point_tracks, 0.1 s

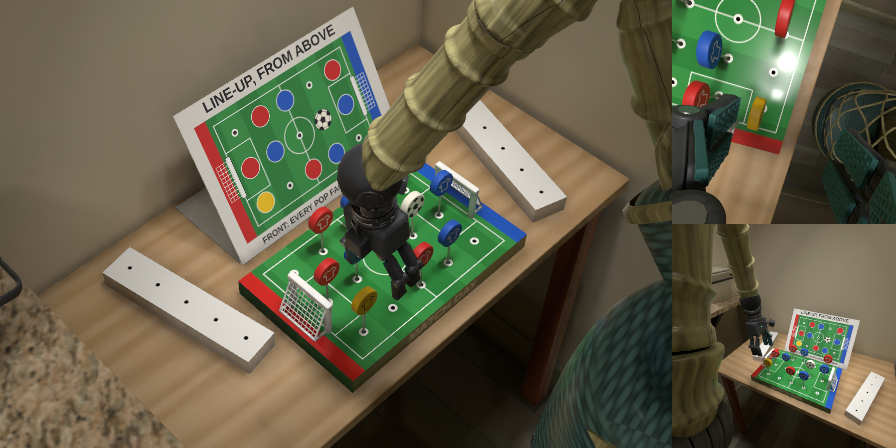R 70 63 1557, 11 55 83, 70 55 -46, 81. Camera 1462, 0 -65 -76
0: (375.7, 220.9, 1.458)
1: (358.1, 246.6, 1.580)
2: (406.7, 284.7, 1.533)

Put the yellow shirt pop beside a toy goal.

0: (390.4, 223.8, 1.430)
1: (364.5, 244.2, 1.560)
2: (429.9, 294.6, 1.499)
